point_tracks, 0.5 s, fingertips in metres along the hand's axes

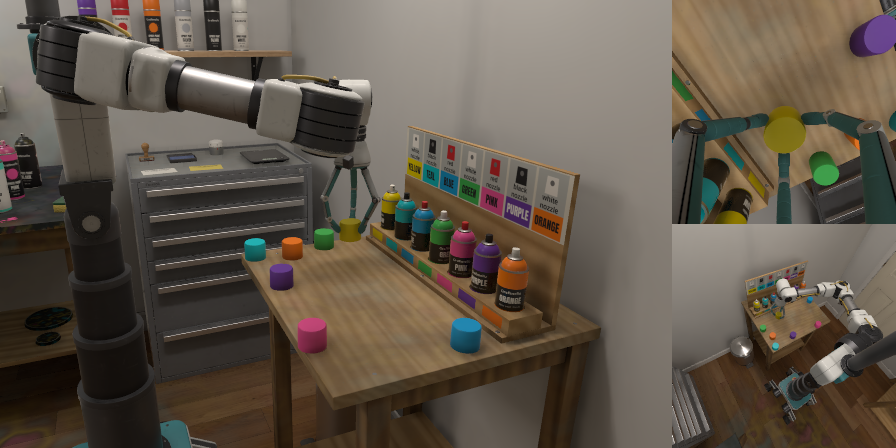R 34 6 1229, -1 94 33, -79 -21 57, 44, tips 0 -28 198, 26 15 199, -24 14 199. Base. Camera 1364, 1 -94 -33
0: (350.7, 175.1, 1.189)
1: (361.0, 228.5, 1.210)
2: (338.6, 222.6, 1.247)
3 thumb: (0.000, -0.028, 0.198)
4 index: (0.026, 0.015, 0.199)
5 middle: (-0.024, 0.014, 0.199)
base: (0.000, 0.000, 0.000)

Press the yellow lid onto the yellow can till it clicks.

0: (378.3, 134.5, 1.258)
1: (385.2, 185.2, 1.284)
2: (368.2, 181.8, 1.312)
3 thumb: (0.000, -0.013, 0.194)
4 index: (0.006, 0.004, 0.192)
5 middle: (-0.003, 0.003, 0.192)
